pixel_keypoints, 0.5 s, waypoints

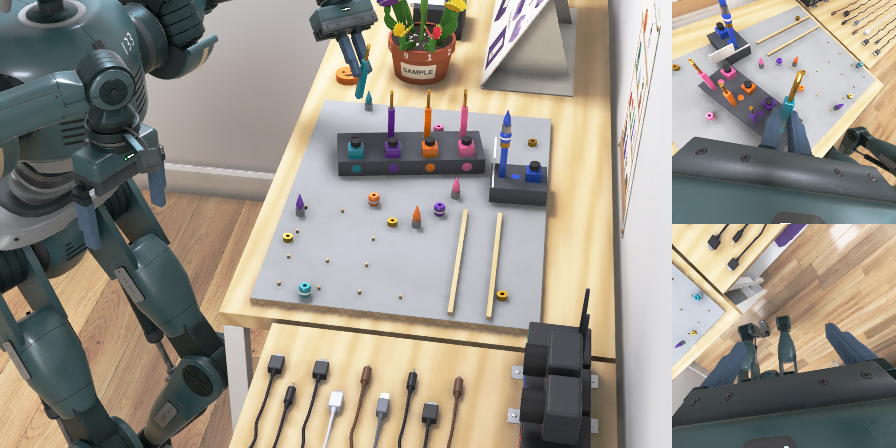R -281 -8 1497, 1 81 59, -60 48 -64, 110. L 45 -281 2022, 33 94 -9, -88 28 -39, 11. Base. Camera 1967, -1 -81 -59

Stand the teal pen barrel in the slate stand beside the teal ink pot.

R279376500 L510215535513301524523300520 B500500500
